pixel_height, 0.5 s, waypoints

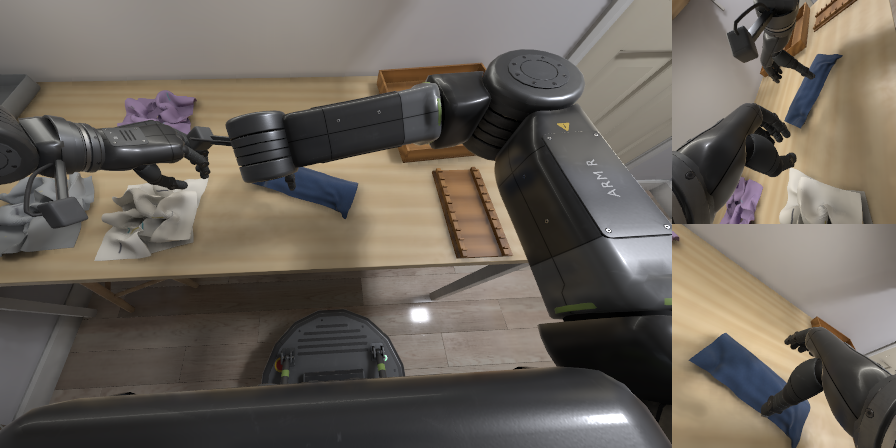R -76 384 340, 3 98 17, 15 -17 97, 96, tips 16 -12 123, 21 106 124, 4 106 125, -13 107 121, -27 102 103. L -262 352 268, -1 98 21, -78 12 -61, 26, tips 15 -26 124, 21 -67 125, 4 -67 125, -13 -68 121, -28 -69 109. Base. Head -3 54. Camera 475, 1 90 44, 100 -1 0

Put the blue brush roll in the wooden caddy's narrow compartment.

R297165073490512503500t500500501i500499501m500500500r500499500l500502498 L190176122500500500501t500500500i500500500r500500500l500500500 B500500500
